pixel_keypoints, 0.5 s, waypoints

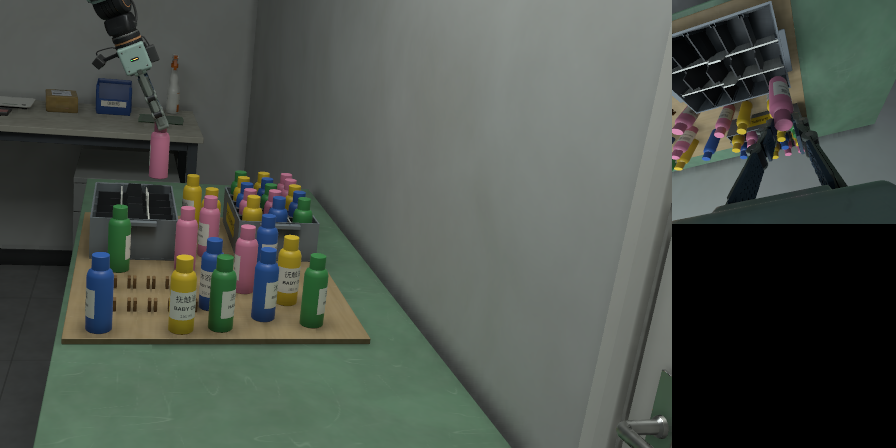R -411 -246 1903, 31 88 37, -24 -30 92, 28. Base. Camera 609, 11 -95 -28

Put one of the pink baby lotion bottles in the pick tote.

R305306509325379515324377501 B500500500
